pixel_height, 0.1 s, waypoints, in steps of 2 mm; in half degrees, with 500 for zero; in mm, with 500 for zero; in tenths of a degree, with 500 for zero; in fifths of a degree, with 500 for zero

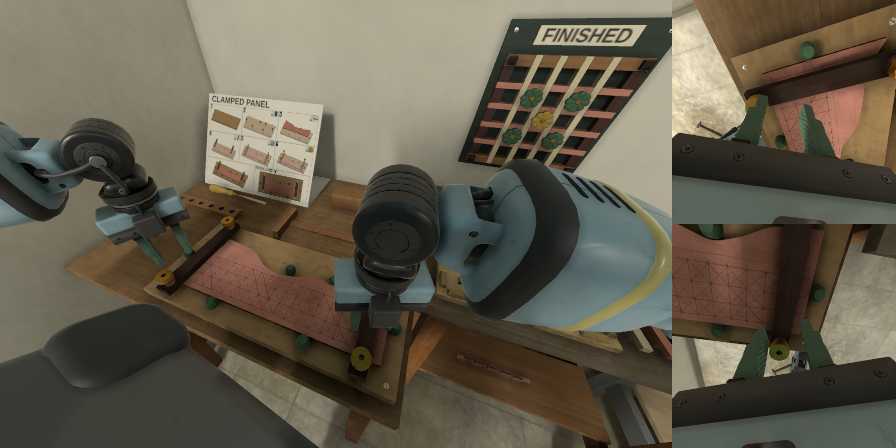R 53 335 159, -1 100 0, 100 1 1, 38. L -323 335 297, 0 100 -1, 77 1 64, 38. Base. Head 29 41. Camera 1232, 0 66 75, 100 0 0

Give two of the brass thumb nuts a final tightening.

R372314448501471500500 L177249448501472501500 B500500500
